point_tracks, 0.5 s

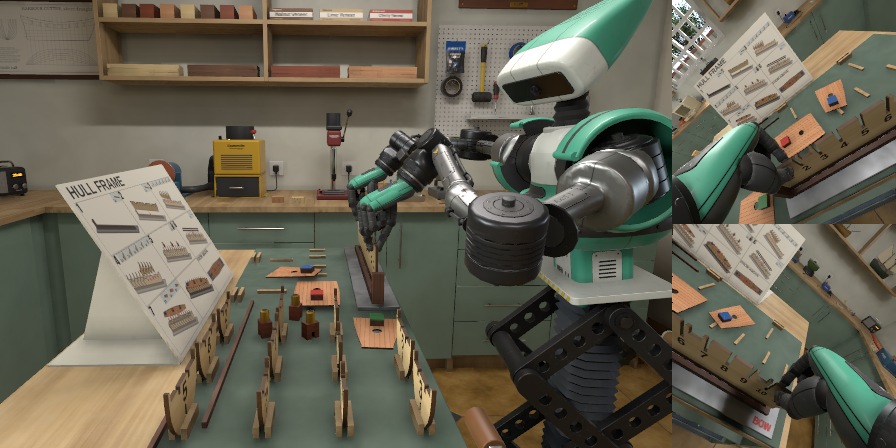R 65 -21 1228, -6 98 19, -100 -5 -5, 0, tips 15 39 124, 16 53 126, 6 45 63, -10 43 56, -22 42 51. L 76 41 909, -6 98 19, 100 5 6, 0, tips 14 -39 124, 16 -54 126, 6 -45 63, -10 -43 56, -22 -42 51. Base. Camera 335, 1 -98 -19
0: (362.3, 170.2, 1.205)
1: (362.9, 215.4, 1.228)
2: (355.4, 215.0, 1.227)
3: (0.015, 0.039, 0.124)
4: (0.016, 0.053, 0.126)
5: (0.006, 0.045, 0.063)
6: (-0.010, 0.043, 0.056)
7: (-0.022, 0.042, 0.051)
10: (377.9, 183.4, 0.887)
11: (378.3, 244.0, 0.910)
12: (368.3, 243.5, 0.909)
13: (0.014, -0.039, 0.124)
14: (0.016, -0.054, 0.126)
15: (0.006, -0.045, 0.063)
16: (-0.010, -0.043, 0.056)
17: (-0.022, -0.042, 0.051)
base: (0.000, 0.000, 0.000)

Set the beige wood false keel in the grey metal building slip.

0: (362.9, 174.0, 1.200)
1: (362.8, 219.4, 1.223)
2: (355.4, 218.9, 1.222)
3: (0.017, 0.052, 0.119)
4: (0.019, 0.040, 0.120)
5: (0.006, 0.045, 0.062)
6: (-0.010, 0.044, 0.056)
7: (-0.021, 0.041, 0.052)
10: (379.6, 188.2, 0.883)
11: (379.0, 249.1, 0.906)
12: (368.9, 248.4, 0.904)
13: (0.018, -0.053, 0.119)
14: (0.019, -0.039, 0.120)
17: (-0.021, -0.041, 0.051)
